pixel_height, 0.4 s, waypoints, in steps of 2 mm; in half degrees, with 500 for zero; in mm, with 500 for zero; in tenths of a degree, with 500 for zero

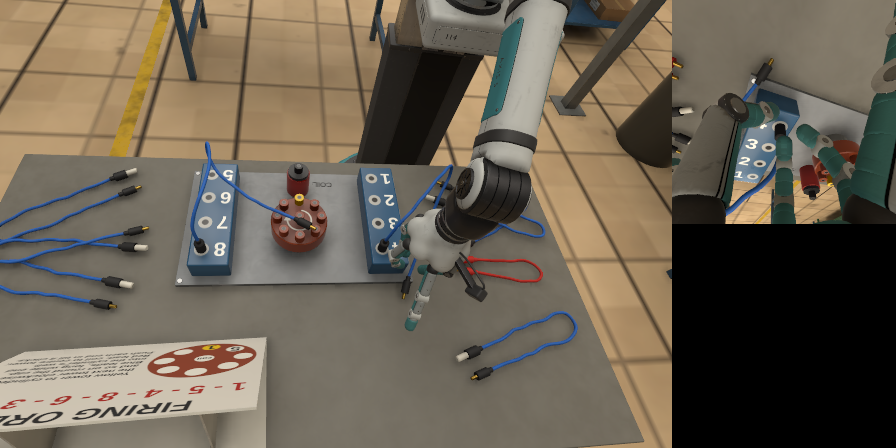R 212 589 305, -10 99 9, -88 -13 46, 27, tips 0 -21 146, 113 -37 129, 12 17 147, -12 17 146, -113 -37 129. Base. Camera 1537, 10 84 54, 99 -12 0

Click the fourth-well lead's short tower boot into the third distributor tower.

R421273455502451512499t500501500i499501500m500499500r500500500l500500500 B500500500
